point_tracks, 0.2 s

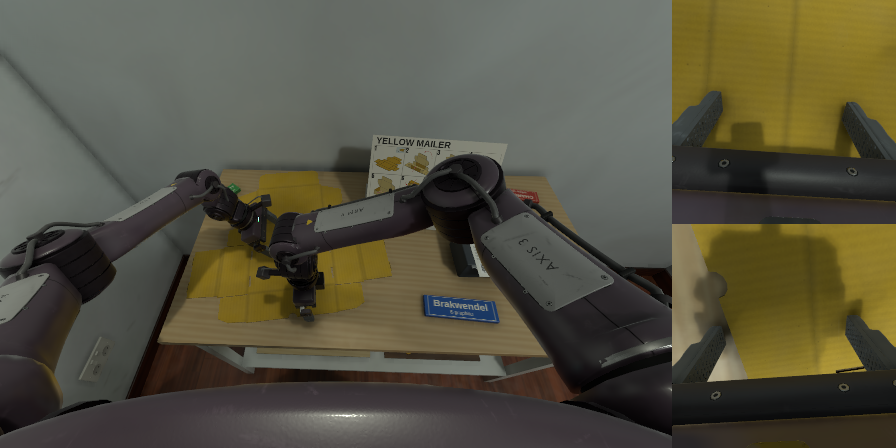R -68 186 727, 4 54 84, -5 -84 54, 110. L -174 44 829, 51 45 74, 12 81 -57, 110. Base. Head 0 54. Camera 718, 0 -58 -81
0: (302.7, 276.7, 0.626)
1: (308.9, 319.4, 0.692)
2: (309.0, 270.8, 0.762)
10: (247.1, 219.4, 0.740)
11: (276.9, 256.7, 0.791)
12: (276.9, 220.2, 0.866)
base: (0.000, 0.000, 0.000)
head: (0.001, 0.949)

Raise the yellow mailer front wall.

0: (302.7, 276.8, 0.633)
1: (308.8, 319.0, 0.699)
2: (308.9, 270.9, 0.769)
10: (248.5, 223.7, 0.747)
11: (277.6, 260.6, 0.798)
12: (277.5, 224.0, 0.873)
head: (0.002, 0.950)
